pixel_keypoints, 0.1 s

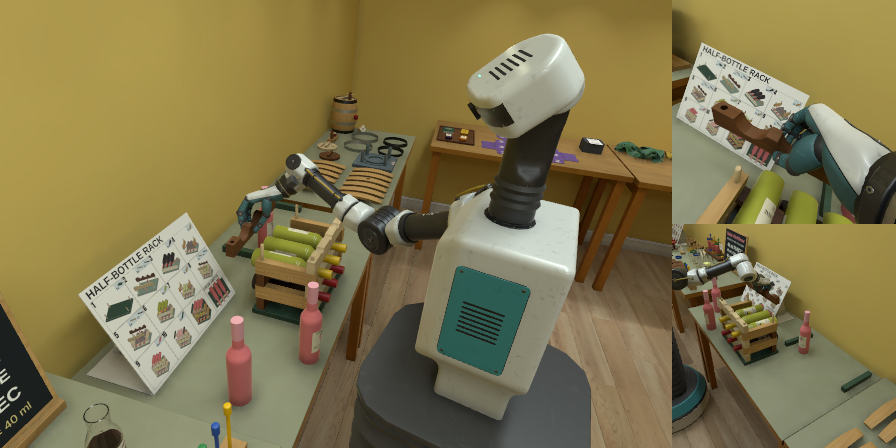R -247 8 1265, -30 94 15, -95 -30 -3, 19, tips 15 31 124, 22 66 125, 4 63 125, -12 61 121, -27 63 109. Base. Camera 902, 7 -87 -48

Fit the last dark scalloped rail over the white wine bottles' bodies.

R440431516433491515425488516t499524491i499487496m501491496r500496499 B500500500
